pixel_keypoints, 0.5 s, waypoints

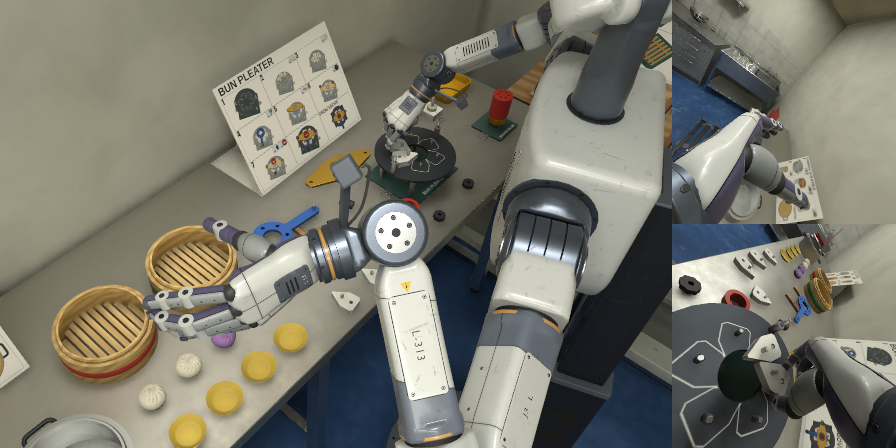R 156 -216 1731, -21 54 82, -65 55 -53, 24, tips 14 19 124, 14 72 125, 7 45 63, -10 43 56, -22 42 51. L -160 43 701, -91 -15 38, 37 -70 61, 96, tips 15 12 123, 21 -106 124, 4 -106 125, -13 -107 122, -28 -104 102. Base. Camera 1220, 4 -67 -74

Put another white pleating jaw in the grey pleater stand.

R572330500564369501552383499t500494500i500506500m500499500r500500500l501500501 L448590500 B500500500
